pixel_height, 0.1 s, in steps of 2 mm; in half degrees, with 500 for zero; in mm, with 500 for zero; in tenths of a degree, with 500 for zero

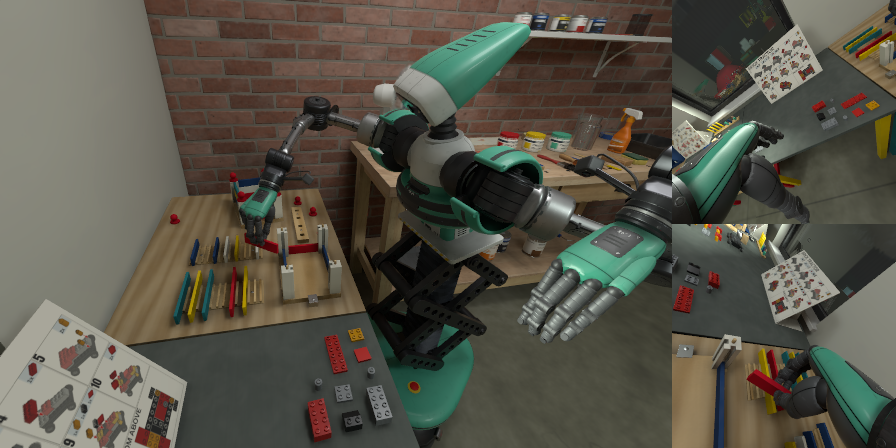R -187 485 711, -7 99 -7, -41 -9 -91, 3, tips 15 38 124, 23 56 125, 7 56 125, -10 42 56, -22 41 51. L 323 317 314, 1 100 -1, 92 0 39, 96, tips 15 12 123, 21 -106 124, 4 -106 125, -13 -107 122, -28 -104 102. Base. Camera 1385, 2 52 86, 100 -3 0

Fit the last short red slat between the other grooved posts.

R279240457501472498497t502517493i498491497m499492496r500500500l501499501 L558307534
